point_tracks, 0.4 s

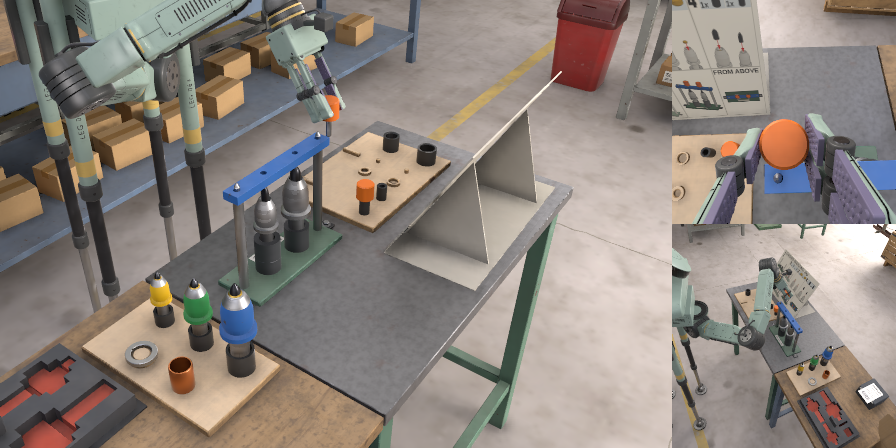R -14 -205 1205, 42 88 22, -61 46 -65, 35. Base. Camera 1633, 2 -81 -59
0: (296.4, 38.9, 1.178)
1: (336.5, 98.7, 1.223)
2: (316.9, 109.8, 1.187)
base: (0.000, 0.000, 0.000)

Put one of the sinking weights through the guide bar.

0: (263.5, 49.3, 1.161)
1: (297.7, 114.0, 1.192)
2: (289.6, 118.1, 1.179)
